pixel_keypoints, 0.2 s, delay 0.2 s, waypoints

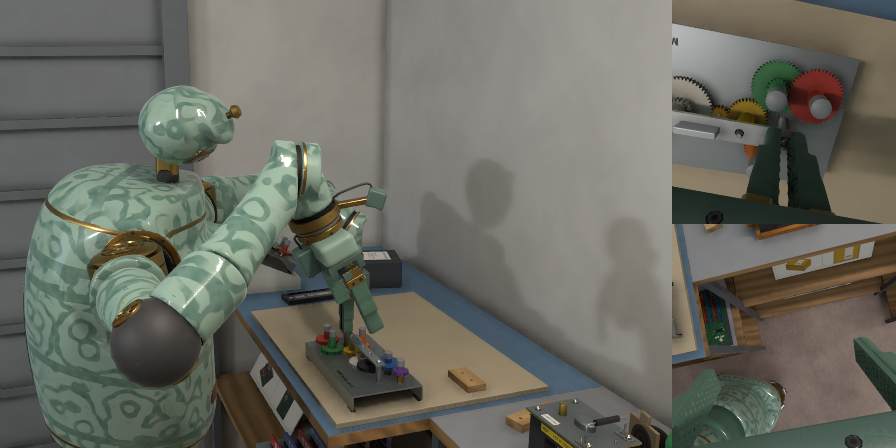R 27 113 1059, 38 85 36, 35 22 -91, 110. L 21 207 1603, 0 97 24, -30 -23 93, 8. Base. Camera 680, 0 -97 -24

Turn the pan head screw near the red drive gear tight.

R485510500 L509566500510646498508652502 B500500500
